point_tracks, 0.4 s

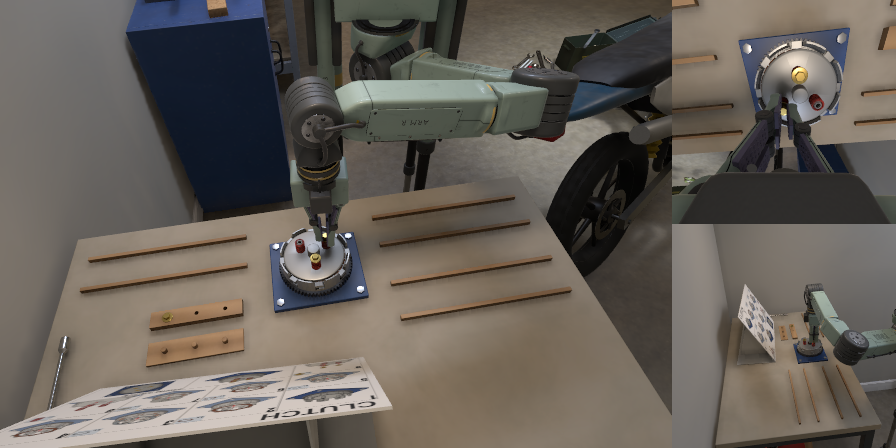R -20 13 719, 3 63 77, -100 7 -1, 6. Base. Camera 661, -4 -64 -77
0: (318.8, 181.3, 0.627)
1: (330.8, 229.9, 0.720)
2: (315.8, 230.9, 0.719)
base: (0.000, 0.000, 0.000)

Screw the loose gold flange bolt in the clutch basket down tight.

0: (318.7, 181.7, 0.628)
1: (331.8, 235.6, 0.713)
2: (315.0, 225.8, 0.728)
